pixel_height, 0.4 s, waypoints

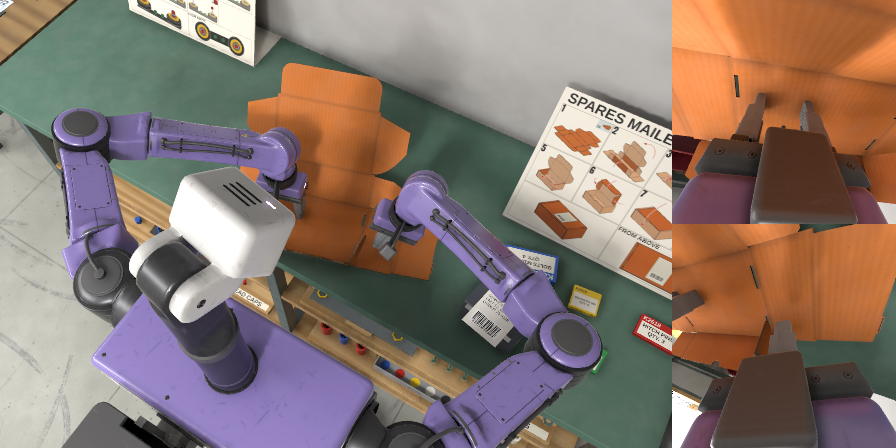R 58 1082 573, -33 94 9, 91 34 -25, 0. L -139 1116 674, 0 100 1, 96 0 -29, 50. Base. Camera 1131, -3 87 49, 100 3 0

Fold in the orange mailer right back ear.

R412202038500500502500 L286210005499501500501 B500500500
